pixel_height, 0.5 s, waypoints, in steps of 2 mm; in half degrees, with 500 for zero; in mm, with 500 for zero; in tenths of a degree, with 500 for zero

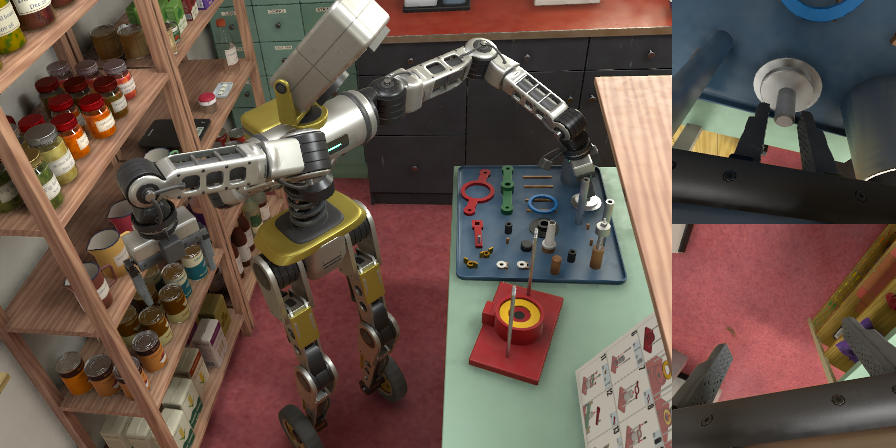R -356 760 766, 0 100 0, 80 0 60, 110. L 531 1088 1312, 34 94 -2, 7 0 100, 29. Base. Camera 2031, -7 65 75, 99 11 0

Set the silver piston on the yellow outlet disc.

R178279636 L587191465500500500500
